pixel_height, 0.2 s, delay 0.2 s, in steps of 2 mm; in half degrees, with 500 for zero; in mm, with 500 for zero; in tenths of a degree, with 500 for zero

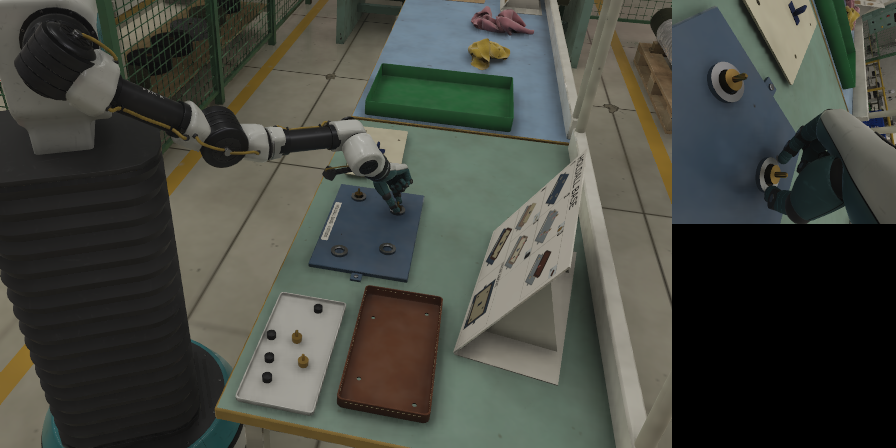R 173 853 1276, 44 89 -10, 23 0 97, 15, tips 15 26 124, 15 67 125, 6 44 72, -10 40 65, -22 40 59. Base. Camera 1687, 2 58 81, 100 -3 0

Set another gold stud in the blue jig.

R395203434500513500502t500499500i499502500m500500503r500500500l501499501 B500500500
